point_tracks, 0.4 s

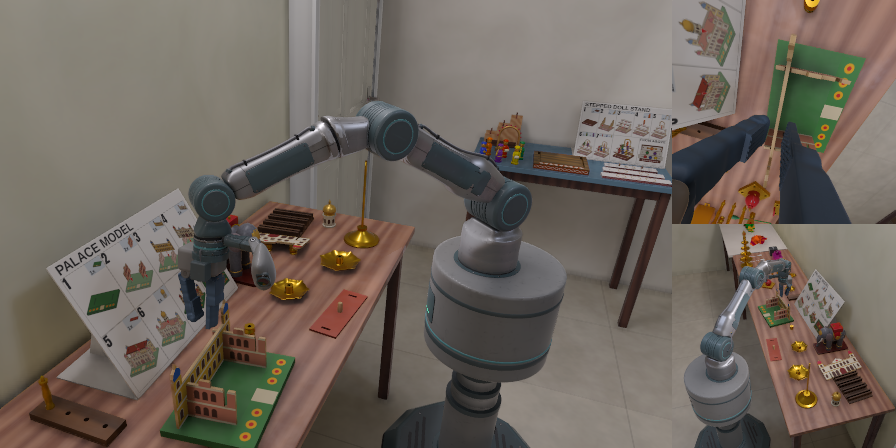R -250 189 1004, -9 96 28, 95 17 -27, 20. Base. Camera 778, 3 -90 -43
0: (209.4, 262.1, 0.970)
1: (199.5, 316.7, 1.010)
2: (217.3, 321.1, 0.999)
base: (0.000, 0.000, 0.000)

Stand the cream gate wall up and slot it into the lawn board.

0: (231.9, 236.5, 1.005)
1: (218.5, 286.9, 1.056)
2: (238.2, 296.6, 1.025)
